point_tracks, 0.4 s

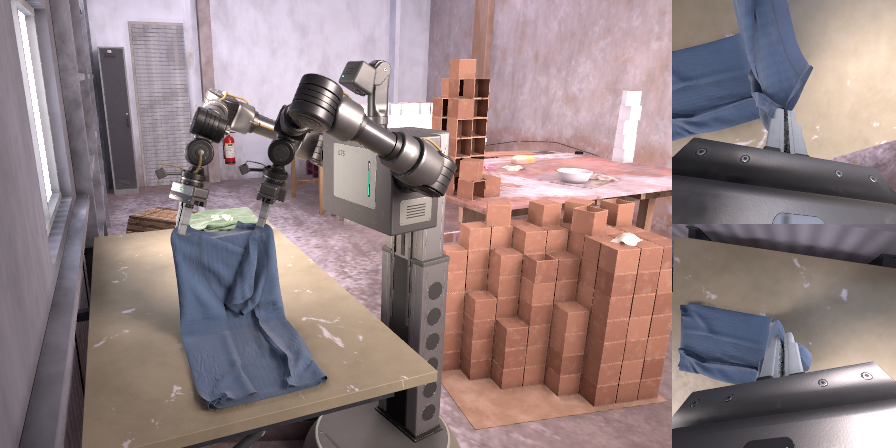R -410 15 1383, -24 97 2, -71 -19 67, 4. L -206 -6 1453, -30 91 28, 8 -27 96, 3. Base. Camera 1467, 0 -96 -27
0: (190.1, 184.5, 1.380)
1: (181.9, 229.6, 1.375)
2: (177.2, 227.9, 1.391)
10: (272.2, 180.6, 1.419)
11: (261.4, 219.8, 1.464)
12: (259.6, 222.1, 1.442)
base: (0.000, 0.000, 0.000)

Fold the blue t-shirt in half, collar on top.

0: (191.6, 178.9, 1.339)
1: (182.5, 225.2, 1.335)
2: (178.3, 223.6, 1.349)
10: (275.4, 174.7, 1.379)
11: (264.6, 215.7, 1.422)
12: (263.3, 217.6, 1.403)
